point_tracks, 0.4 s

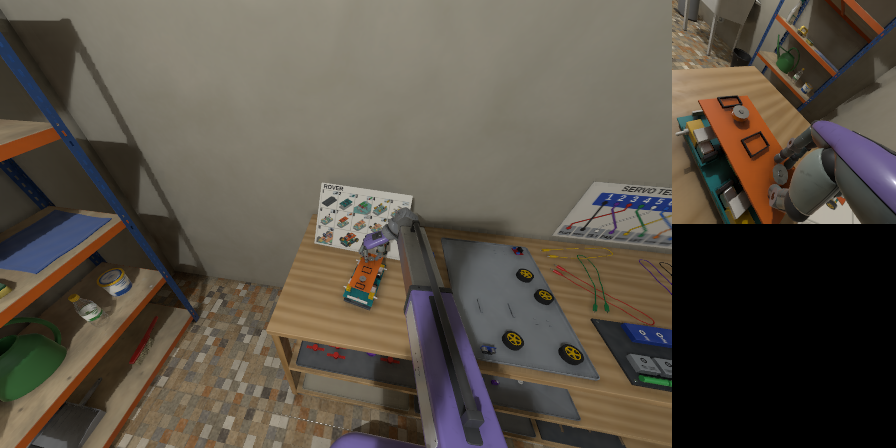R 143 141 1018, 1 75 66, -100 -1 2, 27, tips 13 25 122, 25 66 123, 6 68 123, -8 29 65, -17 31 56. Base. Camera 1680, 0 -76 -65
0: (372.6, 236.4, 0.939)
1: (375.6, 257.4, 1.018)
2: (364.0, 257.3, 1.019)
3: (0.013, 0.025, 0.122)
4: (0.025, 0.066, 0.123)
5: (0.006, 0.068, 0.123)
6: (-0.008, 0.029, 0.065)
7: (-0.017, 0.031, 0.056)
base: (0.000, 0.000, 0.000)

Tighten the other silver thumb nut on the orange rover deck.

0: (372.8, 236.0, 0.941)
1: (374.8, 255.2, 1.027)
2: (365.0, 258.9, 1.012)
3: (0.014, 0.027, 0.122)
4: (0.024, 0.068, 0.123)
5: (0.006, 0.069, 0.123)
6: (-0.008, 0.030, 0.071)
7: (-0.017, 0.031, 0.064)
